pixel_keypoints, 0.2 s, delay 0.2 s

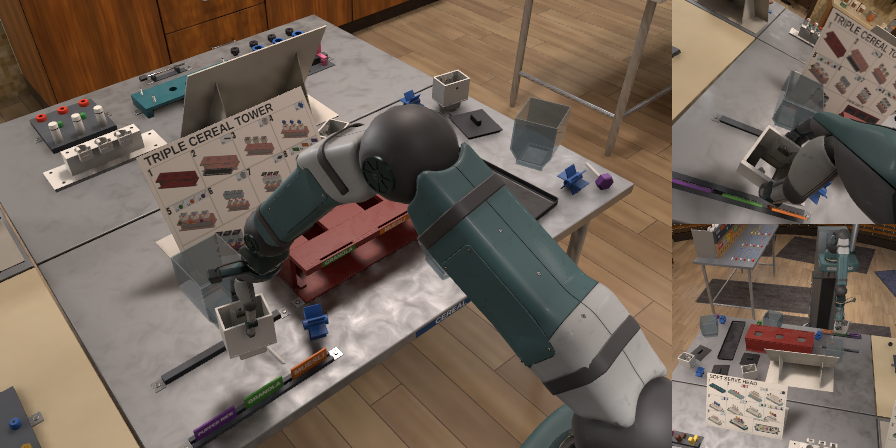R -156 164 1115, -2 93 37, -37 -35 86, 57, tips 16 11 124, 21 83 126, 4 84 126. Base. Camera 1811, -4 -75 -66

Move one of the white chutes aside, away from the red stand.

R361591491375696503362669487t500518498i500487499m500492499 B500500500
